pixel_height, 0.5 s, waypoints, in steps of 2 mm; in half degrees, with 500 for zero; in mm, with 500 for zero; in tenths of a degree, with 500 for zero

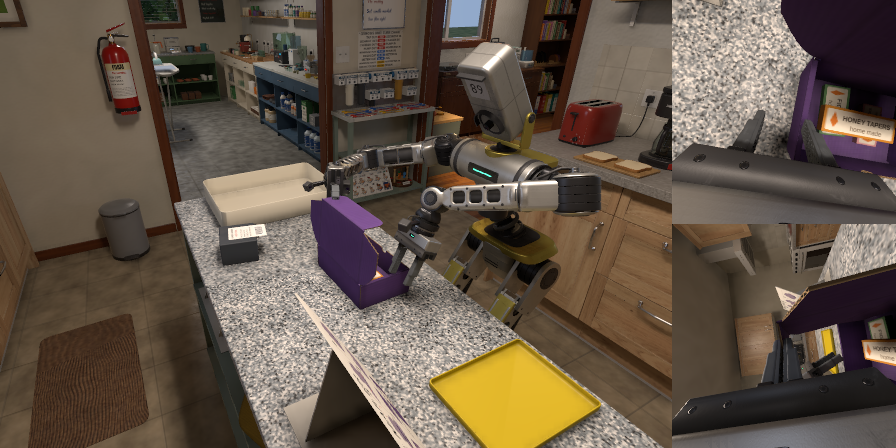R -6 467 1031, 2 -3 -100, -6 100 -3, 2. L 158 598 853, -38 90 -20, -47 0 88, 52. Base. Camera 1529, 0 47 88, 100 1 0

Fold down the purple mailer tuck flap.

R333204522471501552498 L400275463500500499501 B500500500
